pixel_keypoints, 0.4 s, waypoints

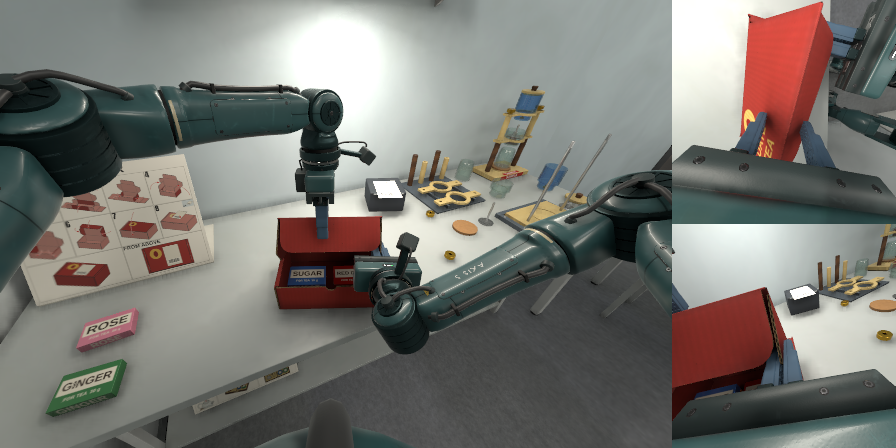R 88 51 522, 1 -39 92, 100 2 0, 2. L -26 2 491, 1 86 51, 1 51 -86, 48. Base. Camera 472, 0 -80 -60

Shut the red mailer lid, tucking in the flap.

R550584501536534501543534501 L483416499486514515486489501 B500500500
